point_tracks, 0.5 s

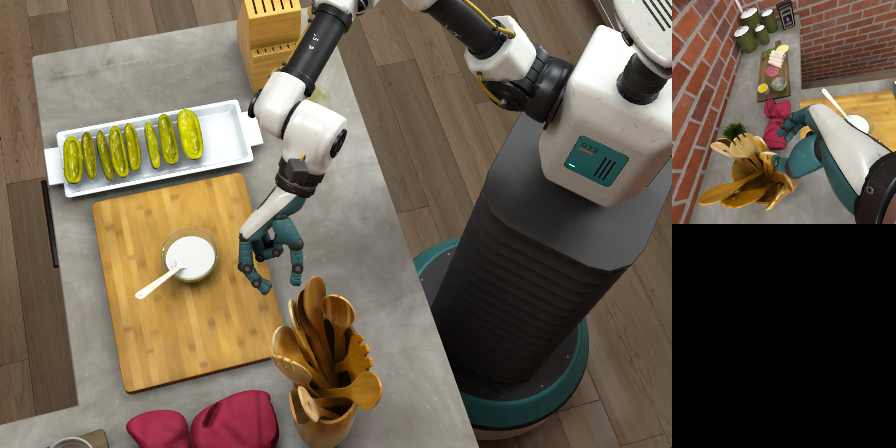R -82 81 1234, 24 94 26, -96 20 18, 30, tips 15 25 124, 23 69 126, 6 69 125, -10 40 66, -21 39 60. Camera 2364, 6 -46 -89
0: (256.4, 201.1, 1.202)
1: (294.8, 276.0, 1.229)
2: (262.2, 282.4, 1.238)
3: (0.015, 0.025, 0.124)
4: (0.023, 0.069, 0.126)
5: (0.006, 0.069, 0.125)
6: (-0.010, 0.040, 0.066)
7: (-0.021, 0.039, 0.060)

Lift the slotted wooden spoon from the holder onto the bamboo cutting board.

0: (265.9, 228.2, 1.229)
1: (300.4, 301.5, 1.256)
2: (274.0, 306.5, 1.264)
3: (0.015, 0.030, 0.124)
4: (0.023, 0.064, 0.125)
5: (0.006, 0.065, 0.125)
